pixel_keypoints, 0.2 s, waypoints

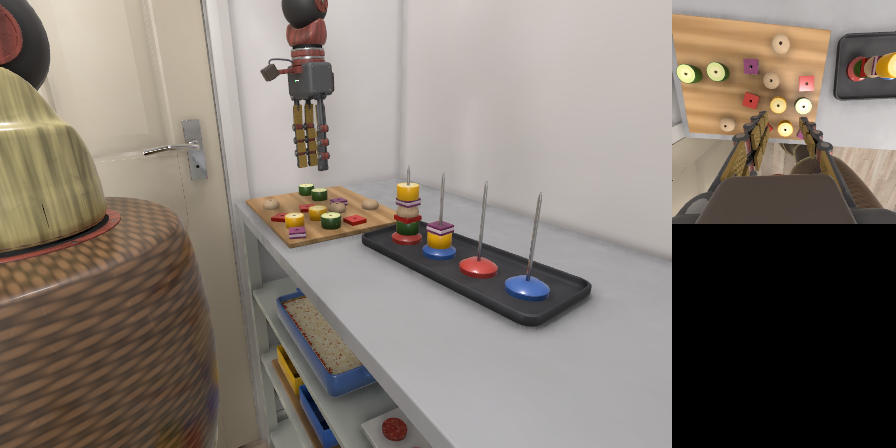R -44 -134 781, 5 94 33, 55 25 -80, 50. Camera 279, -3 -94 -33

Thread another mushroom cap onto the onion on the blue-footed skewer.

R456326554453409551468416555
